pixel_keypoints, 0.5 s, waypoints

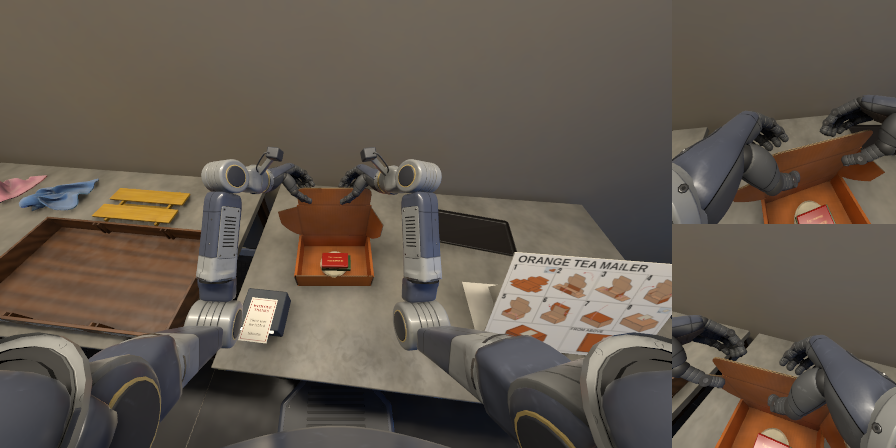R 22 -89 640, -64 48 60, 0 -78 63, 47, tips 15 16 124, 21 78 125, 4 78 125, -13 78 122, -28 80 109. L -77 -92 638, 64 47 60, 0 79 -61, 47, tips 15 -16 124, 21 -78 125, 4 -78 125, -13 -78 122, -27 -80 109. Base. Head 0 52. Camera 1525, 0 -62 -78

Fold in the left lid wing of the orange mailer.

R508413505480467501481439508t500500500i500500500m500499500r500500500l500500500 L407406532442455540446432521t500500500i500500500m500500500r500500500l500500500 B500500500
